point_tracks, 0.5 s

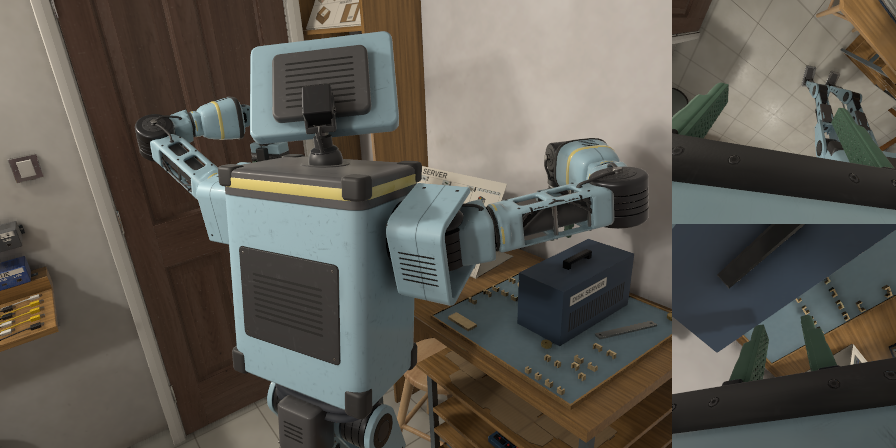R 576 25 1278, 11 92 38, -98 16 -9, 36. L -186 -131 1516, 12 92 39, 83 12 -54, 110. Base. Camera 791, -12 -92 -39
0: (561.3, 188.9, 1.232)
1: (568.5, 231.0, 1.280)
2: (548.2, 234.5, 1.275)
10: (267.5, 141.8, 1.470)
11: (290.7, 181.8, 1.481)
12: (258.3, 178.6, 1.551)
base: (0.000, 0.000, 0.000)

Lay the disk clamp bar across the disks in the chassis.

0: (573.8, 190.4, 1.212)
1: (579.3, 232.3, 1.266)
2: (561.7, 237.5, 1.250)
10: (267.5, 141.8, 1.470)
11: (290.7, 181.8, 1.481)
12: (258.3, 178.5, 1.551)
